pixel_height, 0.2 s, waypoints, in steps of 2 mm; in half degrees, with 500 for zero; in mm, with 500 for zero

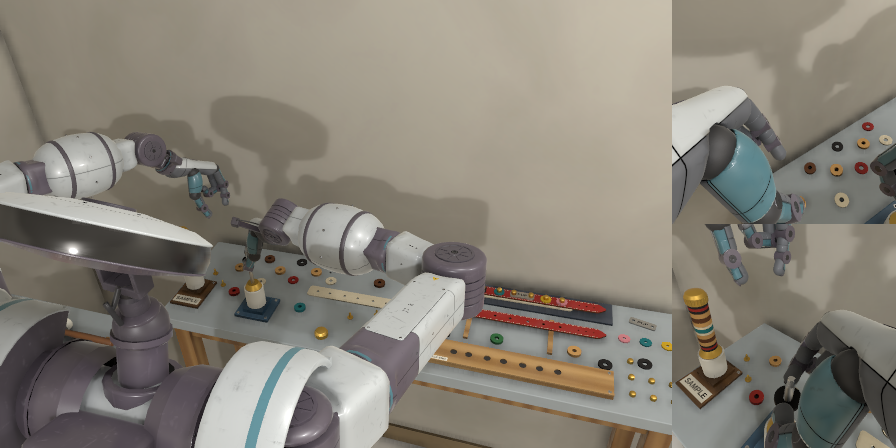R -296 944 1231, -43 90 -1, -5 -1 100, 14, tips 25 33 133, 26 79 136, 9 55 84. L -386 852 1364, 24 96 -15, -52 -1 -86, 29, tips 21 -24 153, 22 -92 155, 9 -54 93. Camera 1934, -4 57 82, 100 7 0

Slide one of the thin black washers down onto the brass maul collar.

R249270477500500500497t500502499i501496498m500500500 L215204541500500500499t500500500i500500500m500500500
